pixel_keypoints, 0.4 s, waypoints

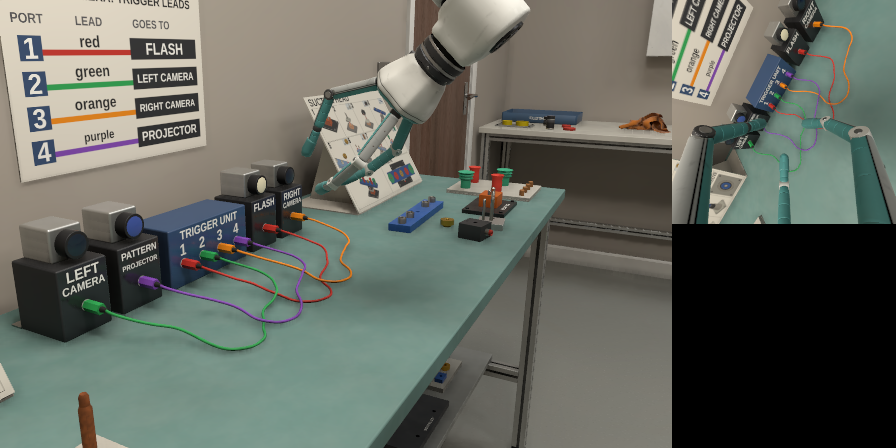R -14 -73 835, -64 57 52, 61 79 -12, 62, tips 0 -37 200, 32 19 199, -33 19 199. Base. Camera 371, 0 -96 -28

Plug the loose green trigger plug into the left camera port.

R566319511488370510527441509t500499500i500500500m500500500 B500500500
